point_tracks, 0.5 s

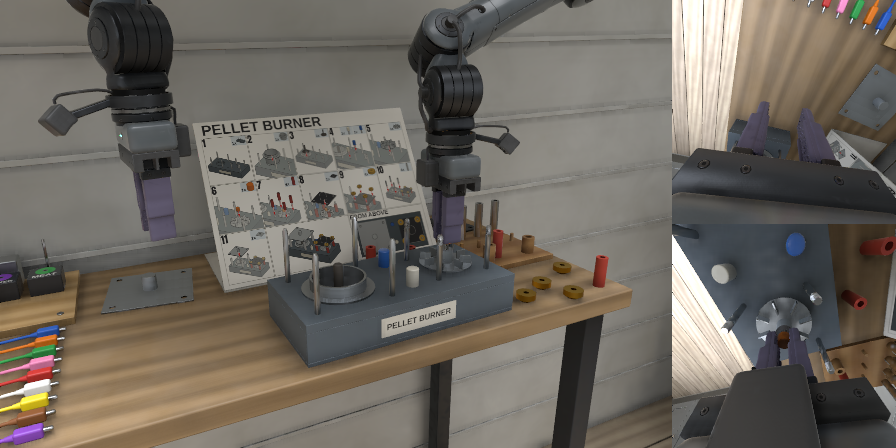R 168 13 786, 3 95 31, -30 -28 91, 15. L -212 0 617, 3 95 31, -51 -25 83, 36. Base. Camera 373, -3 -95 -31
0: (448.7, 153.0, 0.749)
1: (451.7, 235.0, 0.770)
2: (440.4, 228.1, 0.802)
10: (142.3, 121.2, 0.580)
11: (152.0, 217.3, 0.640)
12: (162.5, 229.2, 0.594)
base: (0.000, 0.000, 0.000)

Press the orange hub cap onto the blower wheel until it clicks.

0: (448.4, 156.7, 0.751)
1: (450.2, 237.7, 0.775)
2: (441.2, 232.1, 0.801)
10: (142.2, 121.1, 0.580)
11: (152.0, 217.2, 0.640)
12: (162.4, 229.2, 0.594)
